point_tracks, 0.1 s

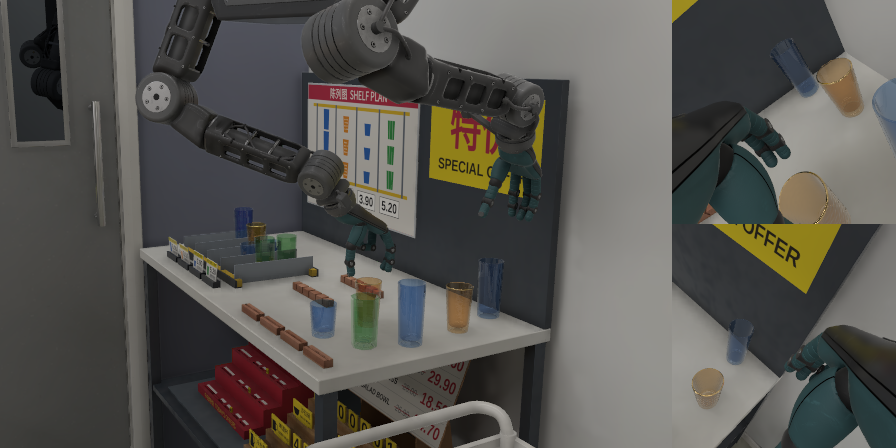R 294 -23 1342, -25 94 23, 65 -1 76, 96, tips 15 -12 123, 21 106 124, 4 106 125, -13 107 122. L 67 88 1521, -1 98 21, -86 10 -51, 68, tips 15 -5 124, 24 -88 126, 7 -88 125, -10 -40 66. Base. Camera 519, 1 -98 -20
0: (520.3, 145.6, 1.315)
1: (483.1, 210.2, 1.298)
2: (514.8, 210.6, 1.386)
3: (0.015, -0.012, 0.123)
4: (0.021, 0.106, 0.124)
5: (0.004, 0.106, 0.125)
6: (-0.013, 0.107, 0.122)
10: (369.1, 208.1, 1.496)
11: (349.5, 269.2, 1.499)
12: (385.8, 263.6, 1.543)
13: (0.015, -0.005, 0.124)
14: (0.024, -0.088, 0.126)
15: (0.007, -0.088, 0.125)
16: (-0.010, -0.040, 0.066)
base: (0.000, 0.000, 0.000)

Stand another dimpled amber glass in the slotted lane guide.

0: (520.2, 145.7, 1.315)
1: (482.9, 210.2, 1.298)
2: (514.6, 210.6, 1.386)
10: (369.3, 209.1, 1.496)
11: (349.6, 270.1, 1.499)
12: (386.1, 264.7, 1.543)
13: (0.015, -0.006, 0.124)
14: (0.024, -0.089, 0.126)
15: (0.007, -0.089, 0.125)
16: (-0.010, -0.040, 0.065)
